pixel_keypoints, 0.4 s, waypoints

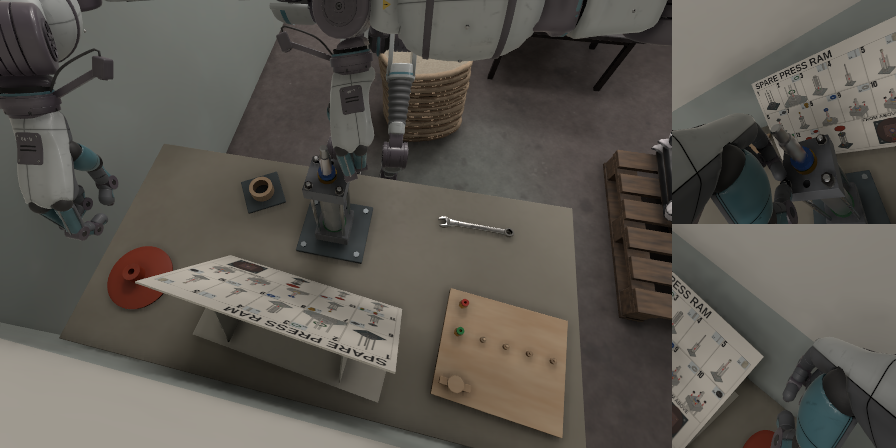R -372 -20 575, 6 44 90, -9 90 -44, 4, tips 24 41 134, 27 76 136, 9 55 92. L 24 -112 663, 7 44 90, -15 -88 44, 0, tips 26 -43 134, 27 -71 136, 9 -56 79. Base. Camera 789, -6 -44 -90

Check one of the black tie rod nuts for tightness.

R213417501272473499268489502t500499500i500500500m500500500 L510343503511402504513419500t500504500i499495500m500500499 B500500500
